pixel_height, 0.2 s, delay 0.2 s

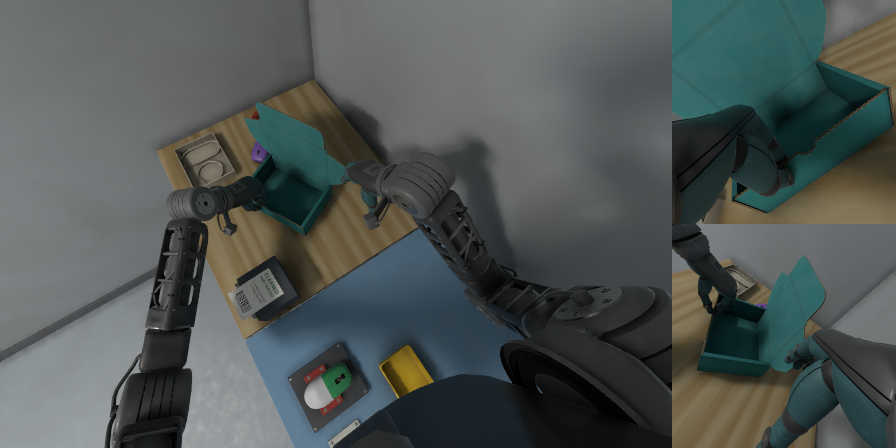R 55 526 268, 0 100 0, -53 0 85, 96, tips 15 -12 123, 21 106 124, 4 106 125, -13 107 122. L -216 670 319, 4 100 6, -55 7 -83, 0, tips 14 -39 124, 17 -51 126, 4 -52 124, -12 -50 122. Base. Camera 726, 0 93 36, 100 0 0

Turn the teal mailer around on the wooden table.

R359197201 L260205057500497500501t504478491i502516493m500504499r501503498
